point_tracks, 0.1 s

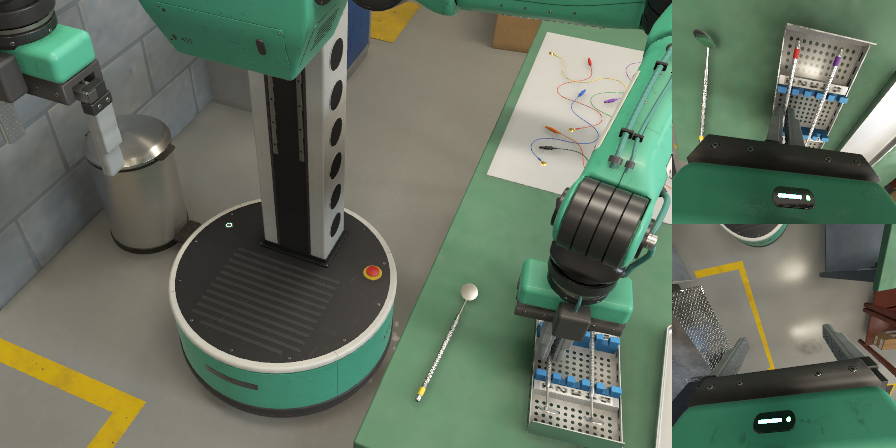R -265 -77 629, -1 71 71, 92 29 -28, 110. L 254 146 771, 1 71 71, 96 19 -19, 5. Camera 674, 0 -71 -70
0: (17.5, 28.4, 0.544)
1: (7.0, 126.4, 0.647)
2: (114.9, 160.7, 0.611)
10: (576.8, 281.0, 0.686)
11: (561.5, 349.2, 0.768)
12: (540.0, 344.5, 0.773)

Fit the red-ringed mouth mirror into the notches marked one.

0: (17.5, 28.1, 0.545)
1: (7.1, 126.3, 0.648)
2: (115.0, 160.5, 0.611)
10: (576.8, 281.6, 0.686)
11: (559.5, 349.3, 0.769)
12: (542.1, 345.5, 0.773)
